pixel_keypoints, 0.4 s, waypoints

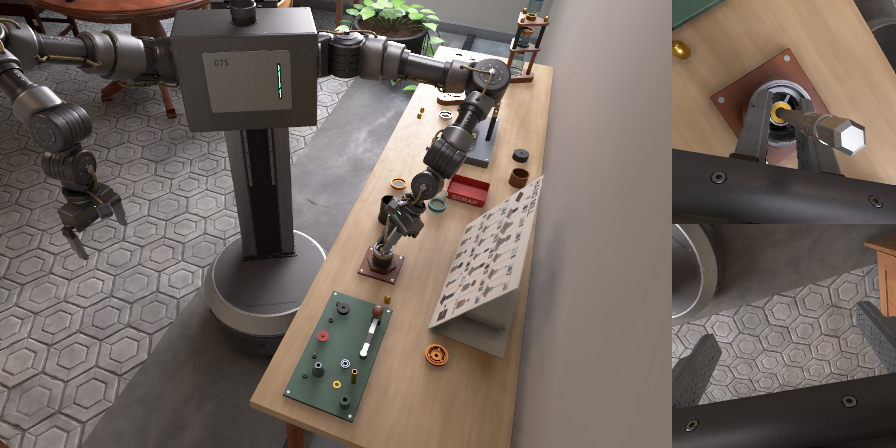R -537 30 1084, -3 71 70, -44 62 -65, 110. L 134 54 1298, -48 75 45, -41 -65 64, 20. Base. Camera 1764, 3 -71 -70

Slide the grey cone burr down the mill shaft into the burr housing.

R250460500288492500246546500 L573467484545511485552525485 B500500500
